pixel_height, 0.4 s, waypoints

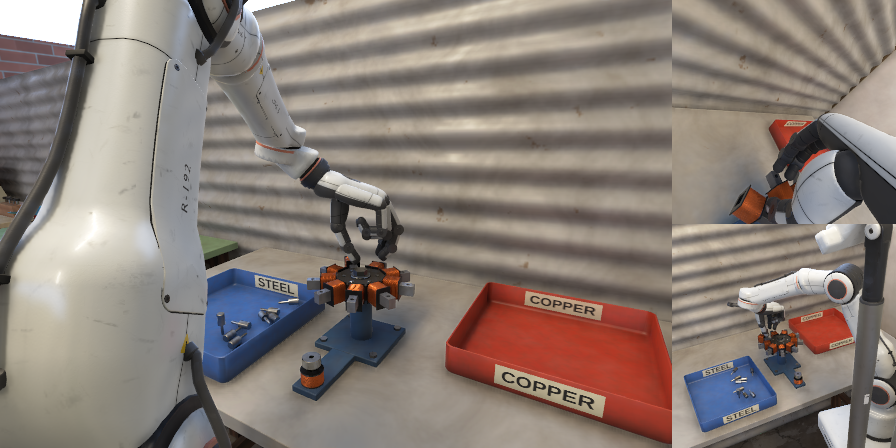R 60 252 752, 14 99 1, 98 -14 13, 35, tips 21 38 176, 34 94 178, 9 95 178, -14 57 94, -30 55 85. Base. Camera 414, -1 24 97, 100 3 0

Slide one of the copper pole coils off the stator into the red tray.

R355245174501500500501t501500500i500500500m500499500r500499499l500500500 B500500500
